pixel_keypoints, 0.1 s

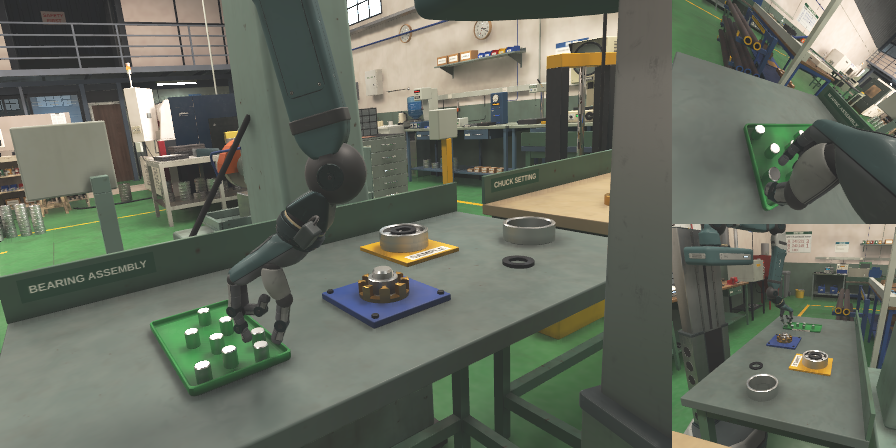R -100 146 613, 6 99 13, -95 2 32, 16, tips 15 25 124, 15 69 126, 6 44 74. Base. Camera 318, -9 -97 -23

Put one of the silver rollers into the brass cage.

R416540505437671504410669506t500499501i500500500m500500500 B500500500
